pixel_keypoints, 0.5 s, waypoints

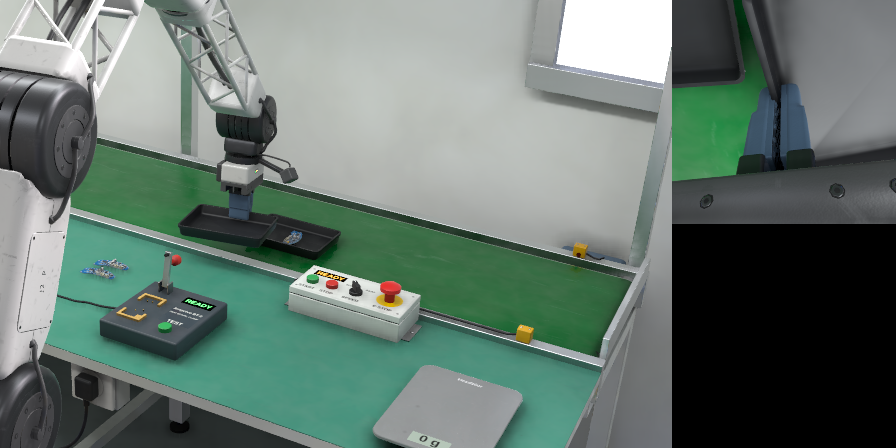R -184 -24 2042, -9 94 32, -26 29 -92, 2. Camera 922, 6 -91 -42

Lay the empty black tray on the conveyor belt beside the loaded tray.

R396361554393445551390448554
